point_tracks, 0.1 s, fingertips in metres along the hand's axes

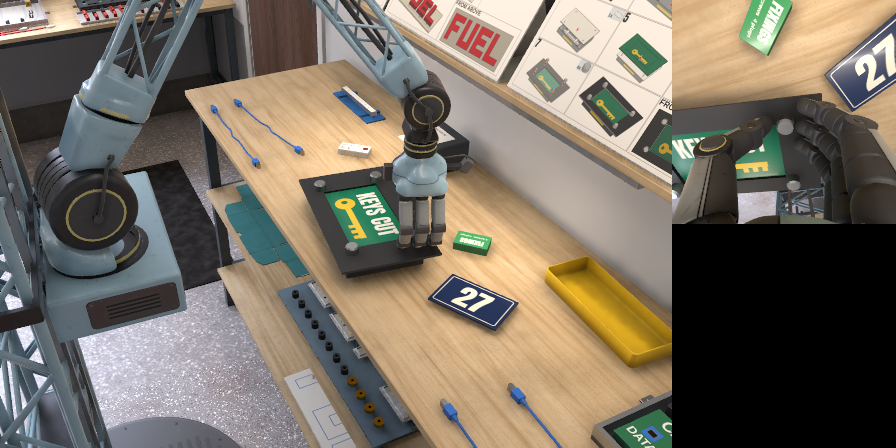R 154 11 1359, 1 81 58, 10 58 -81, 31, tips 0 -28 176, 30 25 178, 0 26 178, -30 26 178. Camera 869, -2 -82 -57
0: (417.3, 176.3, 1.289)
1: (411.4, 221.3, 1.380)
2: (416.5, 236.6, 1.338)
3 thumb: (0.000, -0.028, 0.176)
4 index: (0.030, 0.025, 0.178)
5 middle: (0.000, 0.026, 0.178)
6 ring: (-0.030, 0.026, 0.178)

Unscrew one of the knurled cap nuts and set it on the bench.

0: (417.4, 176.4, 1.289)
1: (417.0, 221.8, 1.378)
2: (411.2, 236.3, 1.339)
3 thumb: (0.000, -0.027, 0.176)
5 middle: (0.000, 0.025, 0.178)
6 ring: (-0.030, 0.025, 0.178)
